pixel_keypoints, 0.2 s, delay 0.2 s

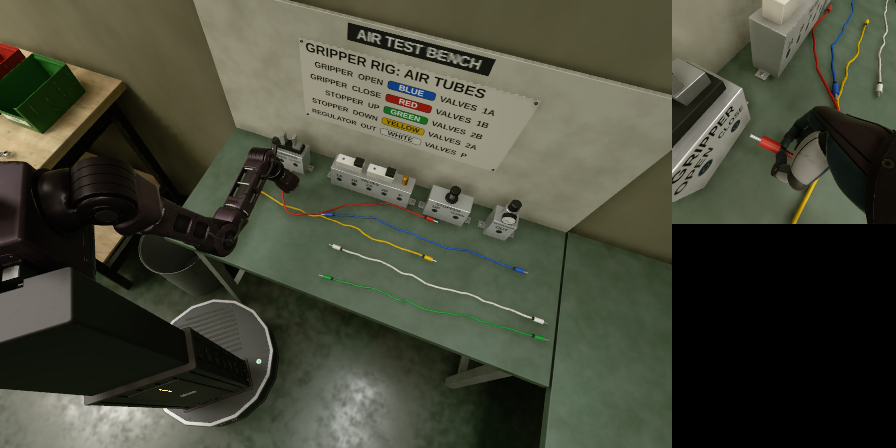R -163 -144 1216, -24 1 97, 85 49 21, 0, tips 14 29 91, 16 45 92, 6 38 53, -9 36 47, -18 35 43. Base. Camera 1046, 1 -46 -89

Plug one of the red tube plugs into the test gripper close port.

R457425506451432507453434505t501505498i501495497m500500501r500500500l500500500 B500500500
